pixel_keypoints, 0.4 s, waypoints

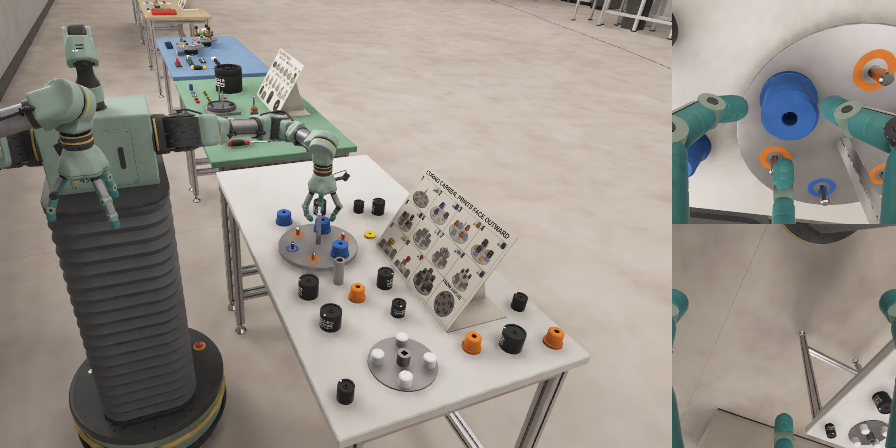R -524 -30 1054, -5 85 52, 93 -15 34, 142, tips 0 -82 147, 71 41 147, -71 41 147. L -48 -31 1577, -5 85 52, 89 27 -36, 61, tips 0 39 146, 33 -19 146, -33 -20 146. Base. Camera 866, 5 -86 -52

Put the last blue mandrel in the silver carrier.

R247402500i500500500m500500500 L450418531462472529439461531t500500500i500500500m500500500 B500500500
